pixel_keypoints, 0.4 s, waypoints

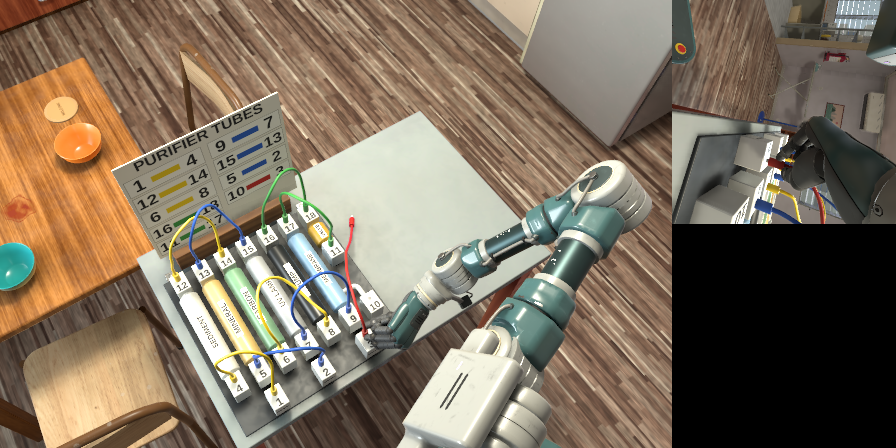R 70 227 1270, -81 20 55, -13 85 -51, 0, tips 0 35 123, 17 52 126, 7 44 70, -10 41 62, -22 40 56. Base. Camera 2092, -1 -50 -87

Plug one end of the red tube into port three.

R582651502531652504530669502t512496501i497513501m499499504r500500502l500500502 B500500500
